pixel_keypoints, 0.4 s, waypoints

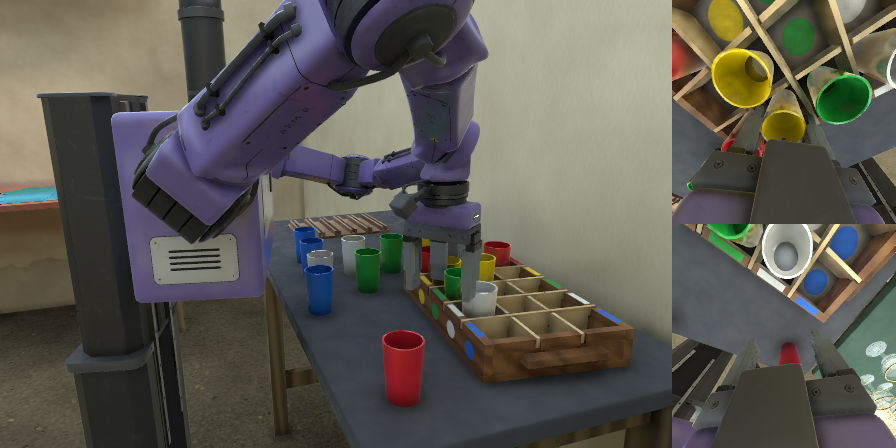R 150 89 688, 2 97 24, 81 12 -57, 75. L 208 84 902, 2 97 24, -57 21 -79, 55. Base. Camera 384, -3 -97 -24

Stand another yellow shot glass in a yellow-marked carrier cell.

R605468500 L610473500598576491617555509 B500500500
